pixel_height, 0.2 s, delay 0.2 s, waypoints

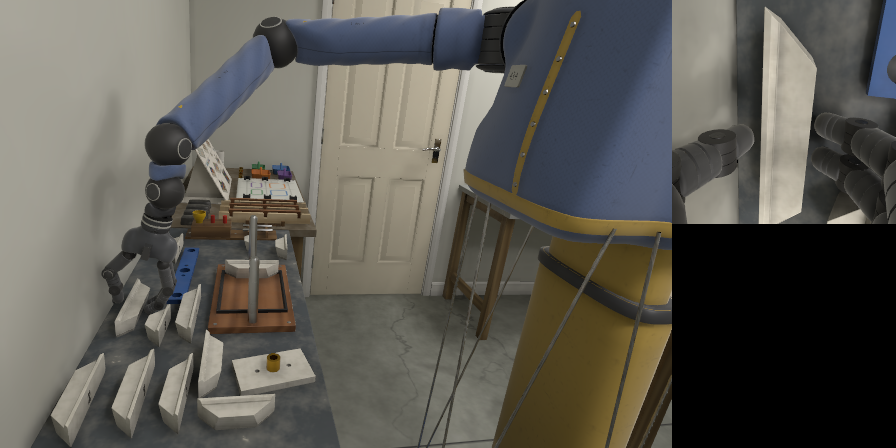R -405 513 857, -27 96 -5, 95 27 18, 48, tips 0 -36 176, 15 34 178, -15 34 178. Camera 551, 3 33 94, 100 -9 0

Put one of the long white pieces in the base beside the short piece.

R135298037500500500500t500500500i500500500m500500500
